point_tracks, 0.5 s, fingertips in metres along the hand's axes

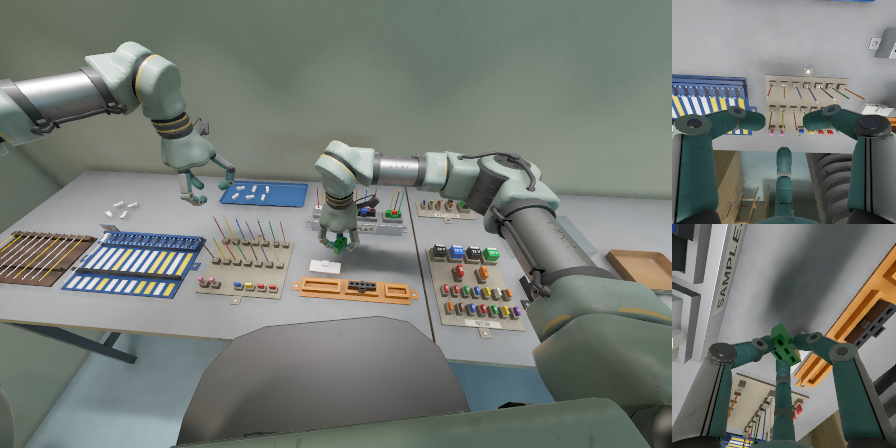R 7 49 613, 0 67 75, -14 74 -66, 20, tips 0 -19 146, 18 10 147, -13 6 146. L -298 -74 546, 1 67 74, 88 -35 31, 45, tips 0 31 133, 26 -15 133, -26 -15 133. Base. Camera 562, 0 -67 -74
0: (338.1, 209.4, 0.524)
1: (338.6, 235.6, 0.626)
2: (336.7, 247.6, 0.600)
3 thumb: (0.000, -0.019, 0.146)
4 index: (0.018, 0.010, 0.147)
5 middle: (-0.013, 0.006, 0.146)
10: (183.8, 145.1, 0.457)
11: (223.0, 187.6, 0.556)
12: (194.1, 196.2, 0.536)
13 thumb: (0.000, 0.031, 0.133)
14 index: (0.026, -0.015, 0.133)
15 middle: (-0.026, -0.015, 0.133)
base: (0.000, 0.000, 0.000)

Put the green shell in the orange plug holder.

0: (351.2, 215.7, 0.507)
1: (347.3, 244.1, 0.605)
2: (350.3, 251.7, 0.589)
3 thumb: (0.000, -0.010, 0.142)
4 index: (0.005, 0.002, 0.140)
5 middle: (0.000, 0.001, 0.139)
10: (183.7, 145.2, 0.457)
11: (222.9, 187.7, 0.556)
12: (194.0, 196.2, 0.536)
13 thumb: (0.000, 0.030, 0.133)
15 middle: (-0.027, -0.015, 0.133)
